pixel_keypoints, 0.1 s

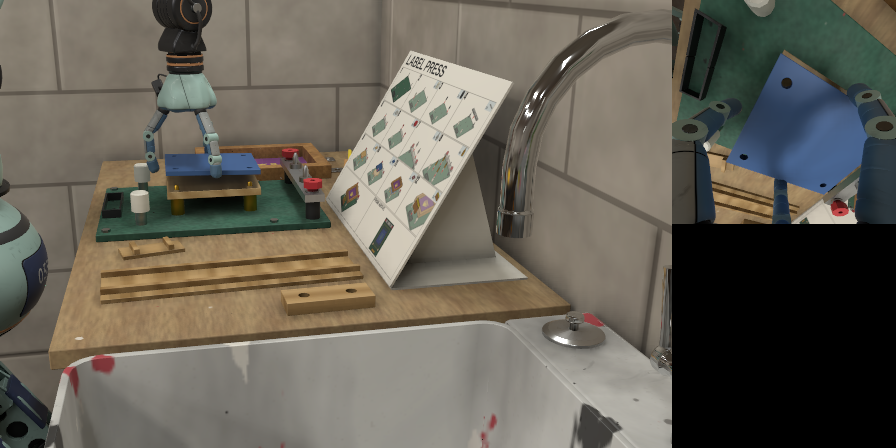R -245 -105 1320, 0 95 30, 98 -6 21, 133, tips 0 -59 149, 73 36 146, -74 37 145. Base. Camera 391, 1 -95 -30

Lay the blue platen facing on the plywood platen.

R351306504313415506396409503t500500500i484497504m516497505
